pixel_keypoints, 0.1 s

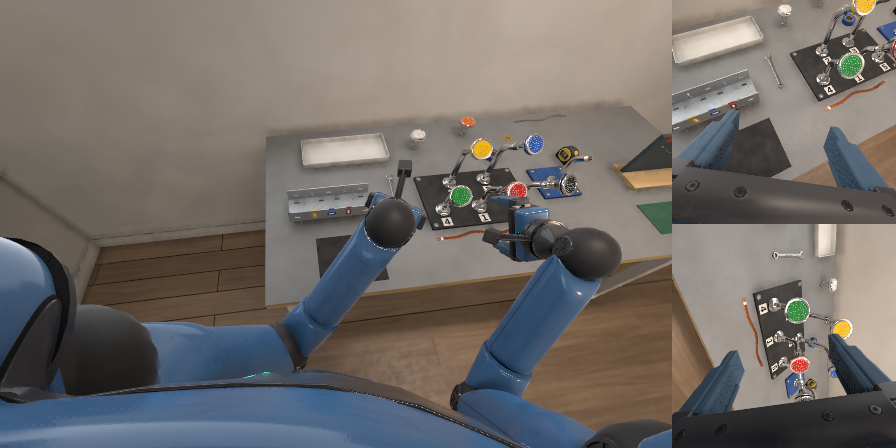R 363 -3 633, 1 -20 98, -16 -97 -20, 94. L 140 -38 657, 25 -17 95, 90 40 -17, 94. Base. Camera 868, 0 -55 -84

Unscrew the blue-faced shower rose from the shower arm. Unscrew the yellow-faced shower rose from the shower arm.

R699516502663533502661459502 L558483502583489502538459502 B523453520
